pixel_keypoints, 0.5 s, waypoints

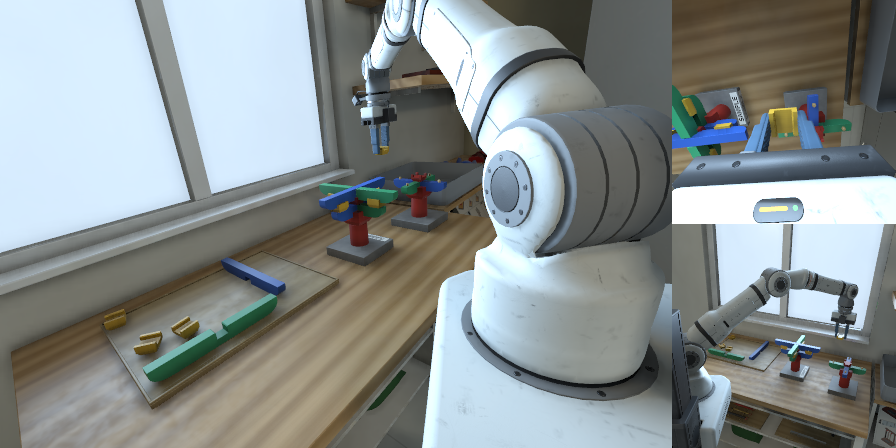R 135 -227 944, 10 93 35, 71 -32 63, 33. Base. Camera 371, -11 -93 -35

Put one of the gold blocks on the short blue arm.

R557352556557411565560409543 B500500500
